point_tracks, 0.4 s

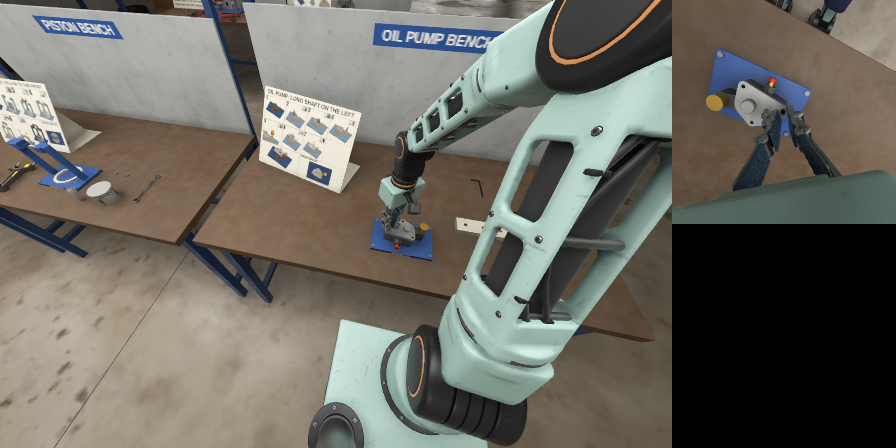R 169 -2 705, 1 58 81, -90 36 -25, 14. Base. Camera 672, 0 -58 -82
0: (397.1, 196.4, 0.607)
1: (393.3, 220.4, 0.709)
2: (384.2, 224.2, 0.701)
base: (0.000, 0.000, 0.000)

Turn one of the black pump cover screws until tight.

0: (396.8, 196.1, 0.608)
1: (388.8, 217.9, 0.715)
2: (388.4, 226.5, 0.695)
